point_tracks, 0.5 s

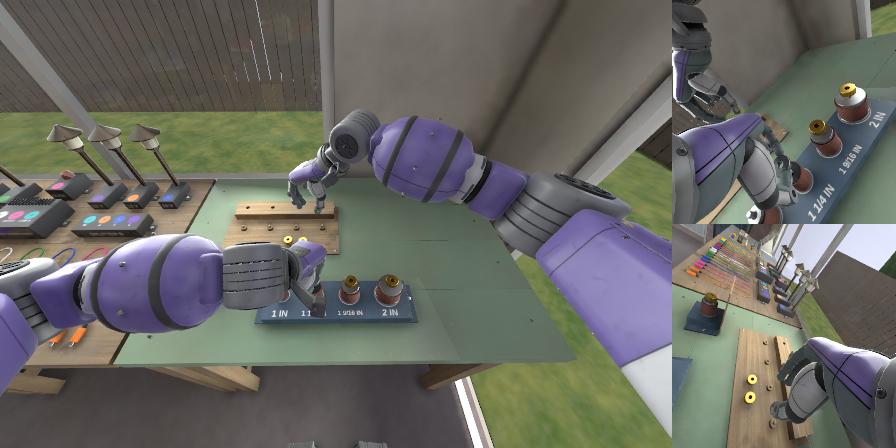R -65 -44 542, 0 67 75, -87 -37 33, 32, tips 15 24 124, 24 70 125, 7 71 126, -10 41 66. L -47 122 474, 0 67 74, -34 70 -63, 14, tips 17 -26 107, 18 -66 108, 6 -45 63, -10 -42 56. Base. Head 0 48. Camera 528, 0 -67 -74
0: (302.7, 161.6, 0.453)
1: (316.9, 208.5, 0.534)
2: (299.3, 201.1, 0.551)
3: (0.015, 0.024, 0.124)
4: (0.024, 0.070, 0.125)
5: (0.007, 0.071, 0.126)
6: (-0.010, 0.041, 0.066)
10: (307.4, 246.8, 0.385)
11: (309.4, 287.6, 0.463)
12: (316.0, 273.6, 0.485)
13: (0.017, -0.026, 0.107)
14: (0.018, -0.066, 0.108)
15: (0.006, -0.045, 0.063)
16: (-0.010, -0.042, 0.056)
base: (0.000, 0.000, 0.000)
head: (-0.001, 0.837)

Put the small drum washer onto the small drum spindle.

0: (302.7, 161.7, 0.453)
1: (316.9, 208.6, 0.534)
2: (299.3, 201.1, 0.551)
4: (0.024, 0.069, 0.125)
6: (-0.010, 0.041, 0.065)
10: (307.8, 250.1, 0.392)
11: (311.1, 286.7, 0.475)
12: (314.8, 278.6, 0.487)
13: (0.017, -0.029, 0.105)
14: (0.018, -0.062, 0.106)
